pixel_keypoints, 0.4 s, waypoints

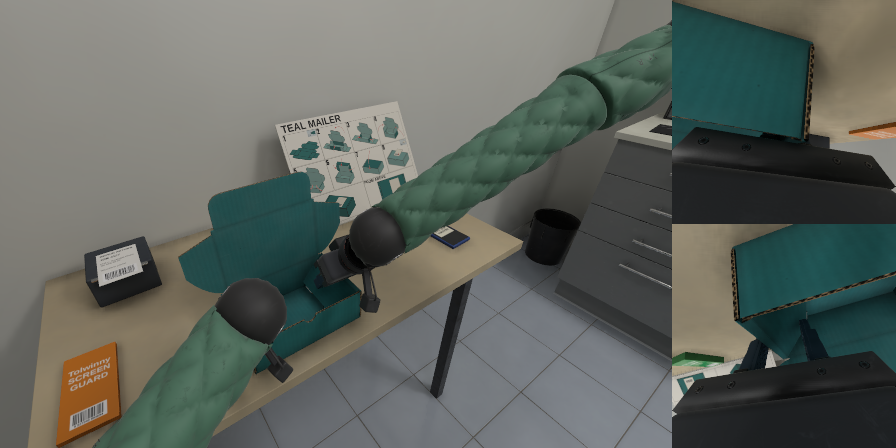R -11 109 672, -36 43 83, -83 25 -49, 43. L -173 193 592, -32 39 86, -83 32 -46, 9. Base. Camera 504, -2 -84 -54

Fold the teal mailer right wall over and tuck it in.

R518563515503579510489589533 L410648500398663505409656498 B500500500
